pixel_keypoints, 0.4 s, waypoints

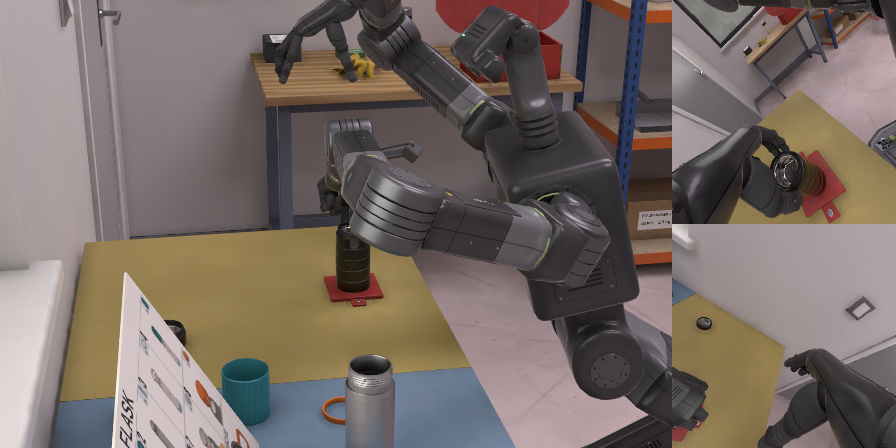R -32 -253 1795, 0 92 38, -100 1 0, 96, tips 15 -12 123, 21 106 124, 4 106 125, -13 107 122, -28 104 102. L 27 15 1773, 1 93 38, 8 37 -92, 56, tips 15 -10 124, 24 -81 125, 6 -81 125, -10 -43 56, -22 -42 51. Base. Camera 794, 0 -93 -38

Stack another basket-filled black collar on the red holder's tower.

R480173500514278500447278500 L514398496516515492512484500t500509500i500491500m500490500r500501502l500501501 B500500500
